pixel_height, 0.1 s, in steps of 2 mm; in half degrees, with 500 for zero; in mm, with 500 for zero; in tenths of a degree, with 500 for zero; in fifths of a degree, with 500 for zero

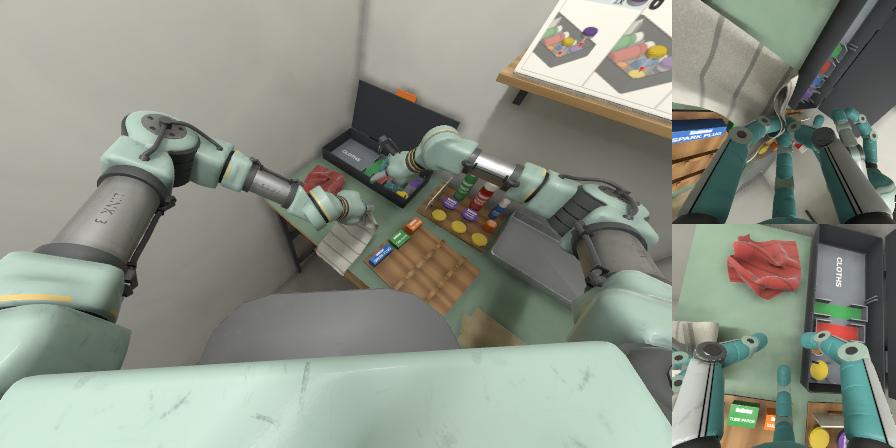R 142 528 522, -38 82 43, 87 15 47, 44, tips 0 -30 146, 26 15 147, -26 15 147. L 84 551 426, 52 67 53, -39 -37 84, 0, tips 0 5 148, 8 -7 149, -6 -3 148. Base. Head -3 56. Camera 1492, 0 83 55, 100 0 0

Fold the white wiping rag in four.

R380177482500500500501t500500500i500500500m500500500 L362210463500500500547t500469477i462524465m536520466 B500500500
